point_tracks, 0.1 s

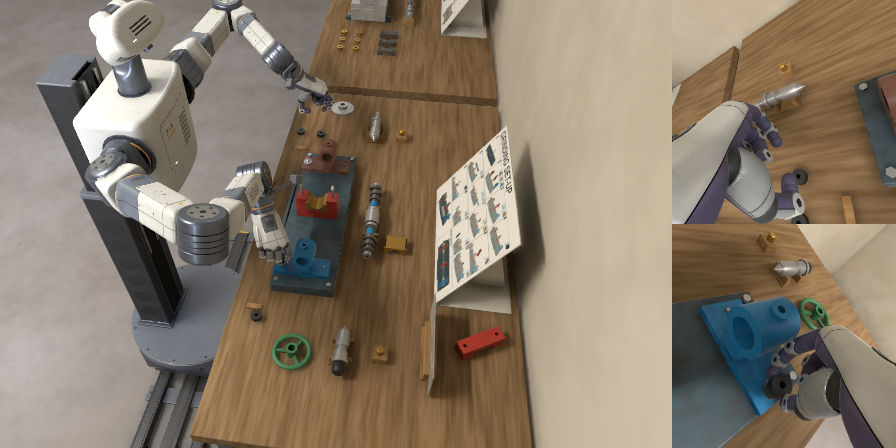R -144 85 1385, 0 68 74, 39 68 -62, 1, tips 0 37 124, 29 60 124, 7 45 68, -10 42 61, -21 41 55. L -62 -351 1699, 0 68 73, -98 15 -14, 19, tips 17 -23 107, 17 -71 108, 6 -43 75, -10 -40 66, -21 -39 59. Base. Camera 1145, 0 -68 -74
0: (275.2, 224.7, 1.296)
1: (277.8, 253.3, 1.391)
2: (280.3, 259.0, 1.378)
3: (0.000, 0.037, 0.124)
4: (0.029, 0.060, 0.124)
5: (0.007, 0.045, 0.068)
6: (-0.010, 0.042, 0.061)
7: (-0.021, 0.041, 0.055)
10: (314.3, 78.5, 1.611)
11: (309.2, 112.5, 1.696)
12: (321.3, 111.0, 1.702)
13: (0.017, -0.023, 0.107)
14: (0.017, -0.071, 0.108)
15: (0.006, -0.043, 0.075)
16: (-0.010, -0.040, 0.066)
17: (-0.021, -0.039, 0.059)
base: (0.000, 0.000, 0.000)

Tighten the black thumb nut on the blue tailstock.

0: (275.2, 224.6, 1.296)
1: (277.8, 253.3, 1.391)
2: (280.3, 258.8, 1.378)
3: (0.013, 0.045, 0.123)
4: (0.024, 0.049, 0.121)
10: (314.2, 78.5, 1.611)
11: (309.0, 112.6, 1.696)
12: (321.3, 111.1, 1.702)
15: (0.006, -0.043, 0.074)
16: (-0.010, -0.040, 0.065)
